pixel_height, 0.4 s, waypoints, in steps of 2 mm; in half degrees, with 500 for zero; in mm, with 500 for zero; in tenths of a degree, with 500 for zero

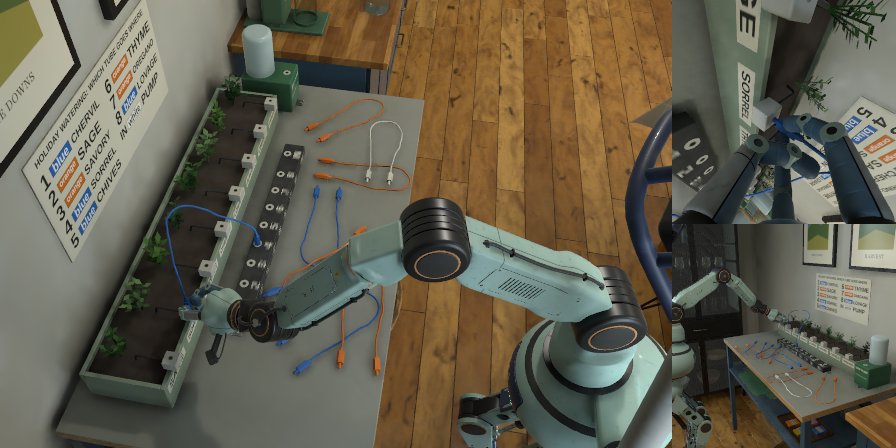R -294 1116 695, -75 50 43, -39 -86 32, 17, tips 0 27 104, 10 2 144, -11 4 144. Base. Camera 2072, 0 77 64, 100 -1 0

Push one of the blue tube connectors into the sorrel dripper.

R190306476500500500485t500500500i486497493m513497494 B500500500
